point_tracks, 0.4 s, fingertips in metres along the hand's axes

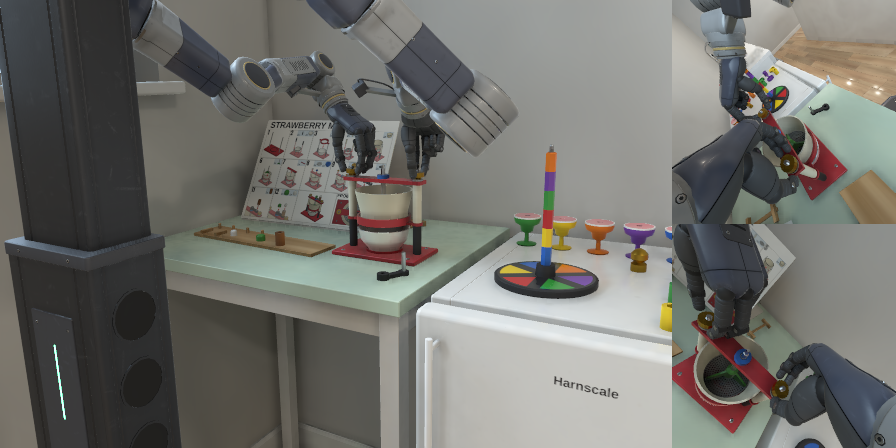R 164 -109 1249, 4 97 23, 38 -22 90, 25, tips 16 25 124, 23 67 125, 5 64 125, -10 43 56, -22 42 51. L 35 -125 1333, 3 97 22, -74 -13 66, 35, tips 15 -22 124, 24 -71 125, 6 -72 125, -10 -40 66, -21 -39 60. Base. Camera 1218, -3 -97 -23
0: (414.9, 109.9, 1.222)
1: (412.5, 171.2, 1.229)
2: (418.3, 168.0, 1.269)
3 thumb: (0.016, 0.025, 0.124)
4 index: (0.023, 0.067, 0.125)
5 middle: (0.005, 0.064, 0.125)
6 ring: (-0.010, 0.043, 0.056)
7 little: (-0.022, 0.042, 0.051)
10: (349.8, 109.9, 1.306)
11: (341.8, 165.0, 1.351)
12: (360.9, 166.7, 1.315)
13 thumb: (0.015, -0.022, 0.124)
14 index: (0.024, -0.071, 0.125)
15 middle: (0.006, -0.072, 0.125)
16 ring: (-0.010, -0.040, 0.066)
17 little: (-0.021, -0.039, 0.060)
base: (0.000, 0.000, 0.000)

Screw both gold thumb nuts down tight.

0: (415.6, 109.5, 1.220)
1: (414.9, 171.2, 1.223)
2: (417.0, 167.4, 1.272)
3 thumb: (0.015, 0.022, 0.124)
4 index: (0.023, 0.070, 0.125)
5 middle: (0.006, 0.070, 0.125)
6 ring: (-0.010, 0.041, 0.062)
7 little: (-0.021, 0.040, 0.058)
10: (349.3, 109.7, 1.304)
11: (338.4, 165.7, 1.337)
12: (363.0, 165.7, 1.325)
13 thumb: (0.014, -0.021, 0.124)
16 ring: (-0.010, -0.040, 0.065)
